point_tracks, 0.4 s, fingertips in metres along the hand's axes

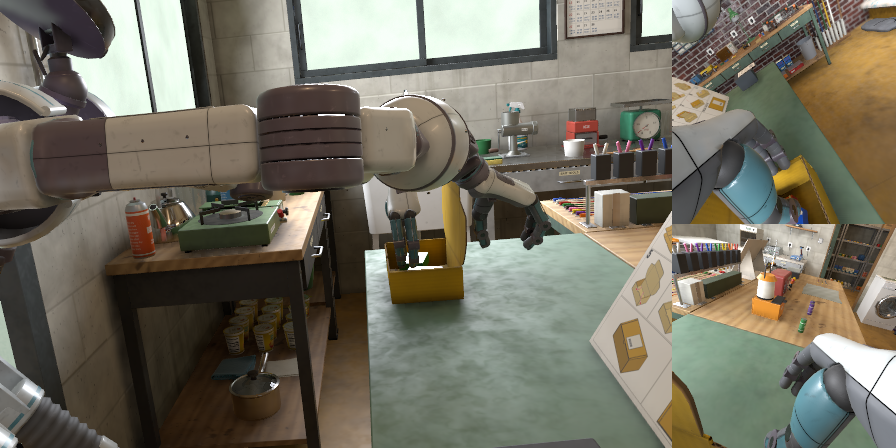R 336 27 1173, 11 83 55, 99 -8 -8, 60, tips 21 18 153, 30 98 154, 6 98 155. L 144 65 1267, 10 97 22, 0 -22 97, 43, tips 22 -28 153, 30 -89 154, 6 -92 156. Base. Camera 1280, -9 -97 -23
0: (508.0, 184.0, 1.108)
1: (484.5, 238.1, 1.177)
2: (525.7, 234.9, 1.170)
3 thumb: (0.021, 0.018, 0.153)
4 index: (0.030, 0.098, 0.154)
5 middle: (0.006, 0.098, 0.155)
10: (398.6, 198.4, 1.240)
11: (401.1, 249.6, 1.297)
12: (404.3, 257.6, 1.236)
13 thumb: (0.022, -0.028, 0.153)
14 index: (0.030, -0.089, 0.154)
15 middle: (0.006, -0.092, 0.156)
base: (0.000, 0.000, 0.000)

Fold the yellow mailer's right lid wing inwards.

0: (507.8, 184.0, 1.108)
1: (484.4, 238.1, 1.177)
2: (525.6, 234.9, 1.171)
3 thumb: (0.022, 0.018, 0.153)
4 index: (0.030, 0.098, 0.155)
10: (398.8, 202.0, 1.239)
11: (401.3, 253.2, 1.295)
12: (404.4, 261.2, 1.236)
13 thumb: (0.022, -0.027, 0.153)
15 middle: (0.006, -0.088, 0.155)
